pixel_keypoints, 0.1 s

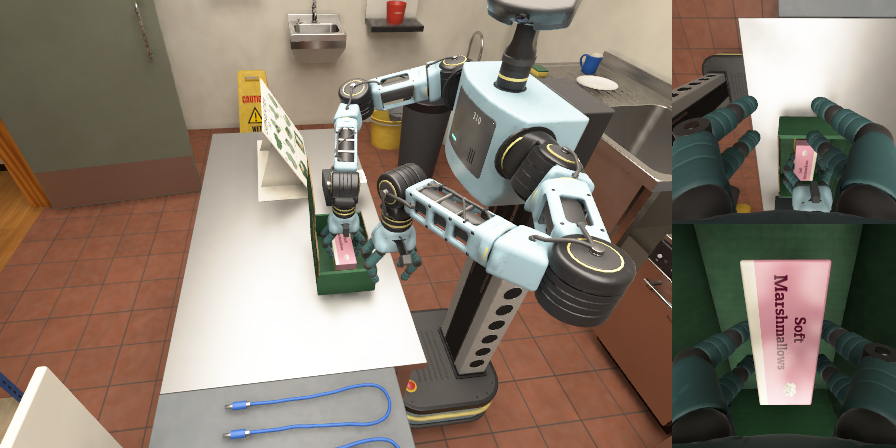R 18 69 1103, -2 75 66, 99 -7 12, 52, tips 18 -33 131, 19 36 131, -19 36 131, -19 -33 131. L 112 98 829, -2 75 66, -99 7 -11, 46, tips 18 32 131, 19 -31 131, -19 -32 131, -19 31 131. Base. Camera 834, 2 -75 -66

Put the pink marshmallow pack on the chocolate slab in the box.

R507487500496536501515533499t500506499i500489499m500490499r500509499 L558505500538569500564565499t500495500i500505500m500505500r500495500 B500500500
